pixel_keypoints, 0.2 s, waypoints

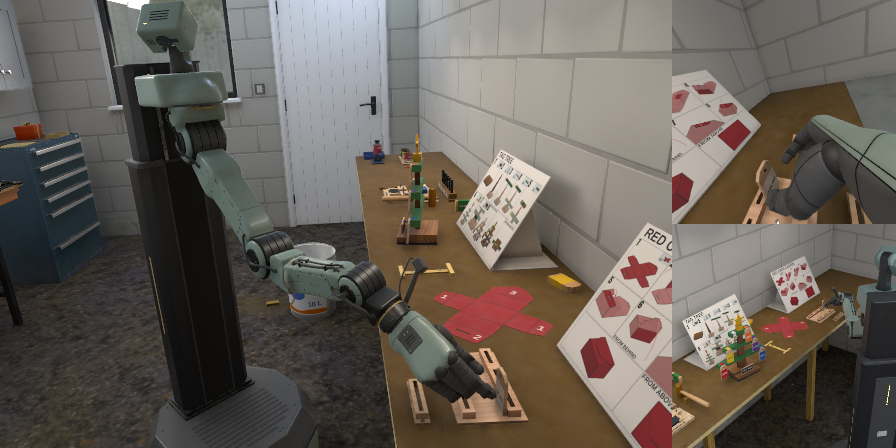R 248 265 838, 80 56 21, 3 32 -95, 28, tips 19 24 149, 20 88 150, 7 52 90, -13 48 80. Base. Camera 601, -6 -95 -32

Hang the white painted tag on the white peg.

R607692510654731512664760507t500500500i500500500m500500500r500500501 B499500500
